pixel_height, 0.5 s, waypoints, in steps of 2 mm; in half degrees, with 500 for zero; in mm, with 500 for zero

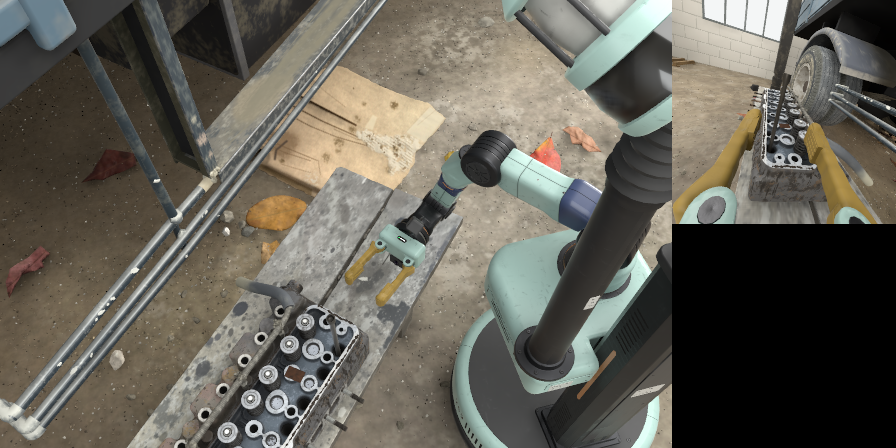R -13 959 512, -64 2 -77, -77 1 64, 55. Camera 1484, -6 83 56, 100 7 0

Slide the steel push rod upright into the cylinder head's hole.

R366285263499500502500
